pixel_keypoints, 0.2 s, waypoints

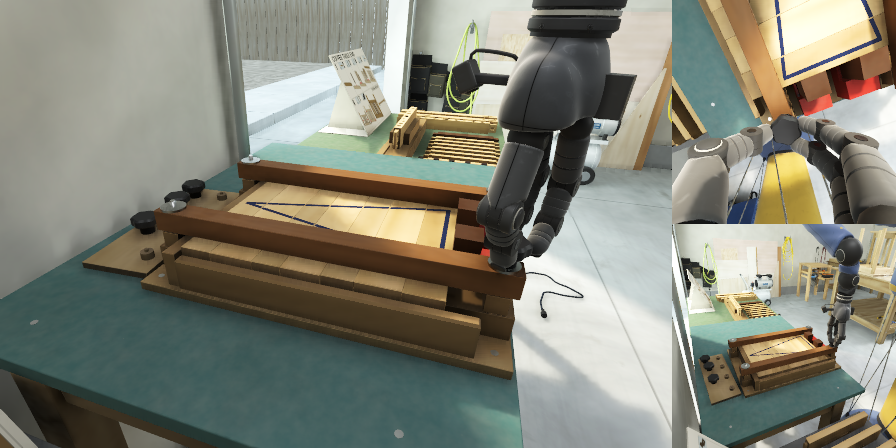R 172 15 373, -1 89 46, 69 -33 65, 25, tips 0 -25 176, 15 26 177, -15 20 176. Base. Camera 310, 1 -89 -46

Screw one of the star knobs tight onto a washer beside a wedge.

R709330498665526520686514478t500520492i500482494m500490497 B500500500
